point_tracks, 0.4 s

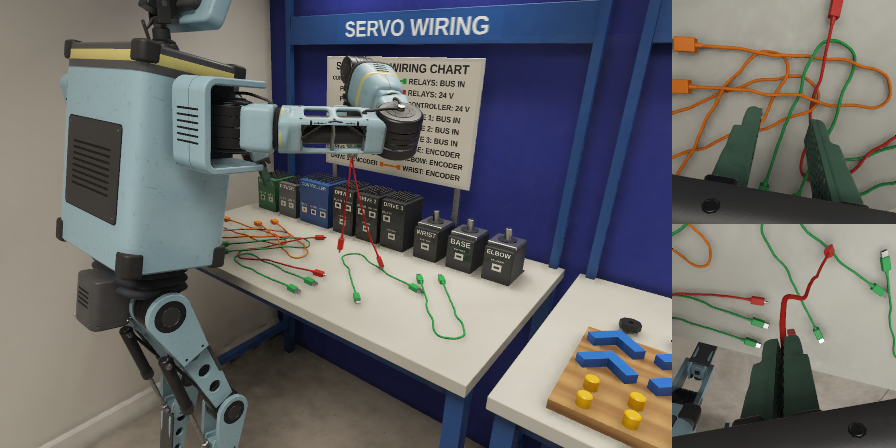R 44 -190 1205, -5 97 25, 99 9 -13, 3. L -218 -130 1436, 26 86 43, 37 32 -87, 34. Base. Camera 566, 2 -94 -34
0: (354.3, 105.5, 1.175)
1: (347.3, 151.6, 1.207)
2: (355.9, 152.2, 1.203)
10: (253.8, 146.8, 1.384)
11: (268.5, 184.3, 1.413)
12: (264.4, 180.1, 1.459)
base: (0.000, 0.000, 0.000)

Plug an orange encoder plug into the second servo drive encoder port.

0: (354.3, 105.5, 1.175)
1: (347.9, 151.6, 1.206)
2: (355.3, 152.1, 1.204)
10: (253.8, 146.8, 1.384)
11: (268.5, 184.2, 1.413)
12: (264.4, 180.1, 1.459)
